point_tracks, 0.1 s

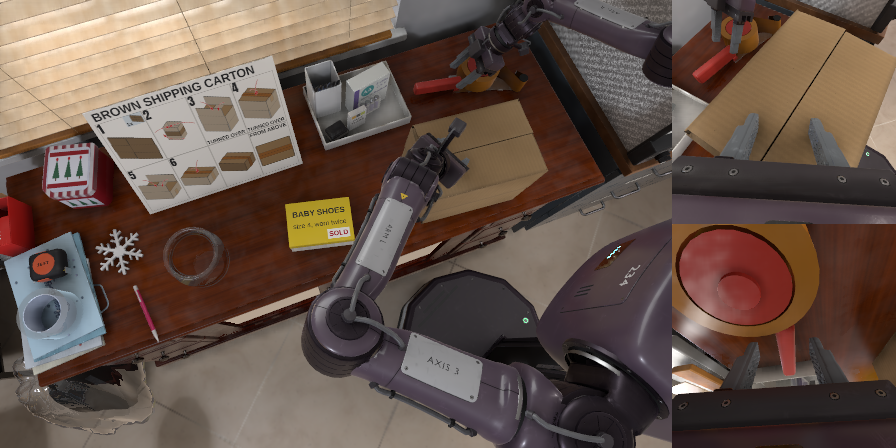R 334 -407 1156, -50 32 81, 18 95 -27, 55. L 255 -156 930, 51 -29 81, 69 70 -19, 56. Base. Camera 1065, 0 -27 -96
0: (492.6, 44.3, 1.059)
1: (454.0, 61.8, 1.166)
2: (461.0, 85.3, 1.146)
10: (433.6, 161.6, 0.833)
11: (464.5, 163.5, 0.923)
12: (438.8, 140.5, 0.937)
base: (0.000, 0.000, 0.000)

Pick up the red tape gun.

0: (484.8, 51.1, 1.078)
1: (447.6, 67.7, 1.185)
2: (454.3, 90.9, 1.165)
10: (433.8, 162.2, 0.836)
11: (464.5, 164.5, 0.925)
12: (438.8, 141.6, 0.940)
